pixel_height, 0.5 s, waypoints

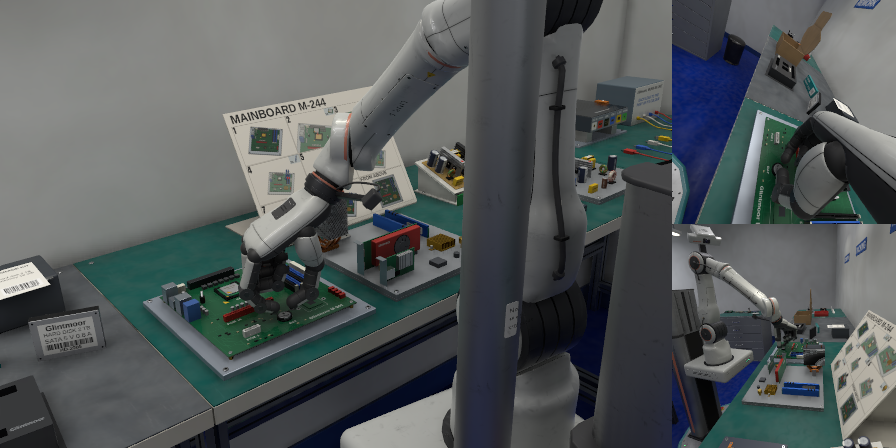R -103 514 910, -1 100 0, -95 -1 -31, 0, tips 24 51 157, 26 83 159, 8 62 105, -14 57 94, -31 56 84. Base. Camera 534, -1 38 93, 100 4 0

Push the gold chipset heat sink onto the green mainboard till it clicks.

R311283042500500500501t501503498i500496497m500500500l500500500 B500500500
